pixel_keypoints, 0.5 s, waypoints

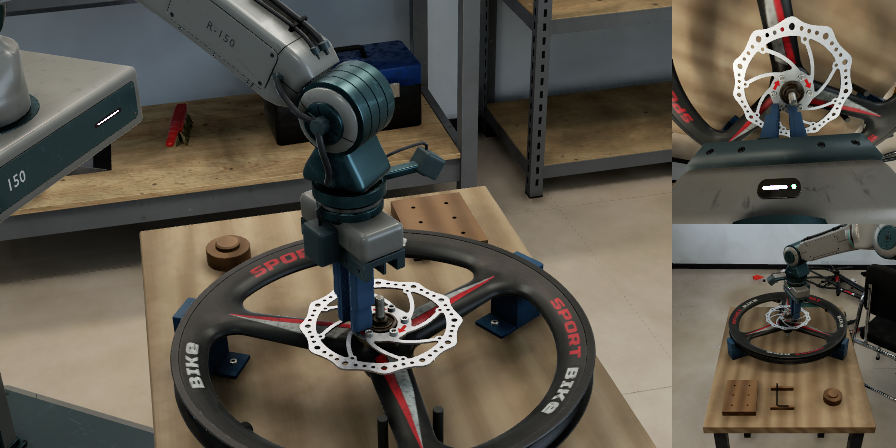R 19 89 1116, 5 86 50, 55 40 -74, 12. Camera 745, -5 -86 -50

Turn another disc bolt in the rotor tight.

R513475500513623497523638504
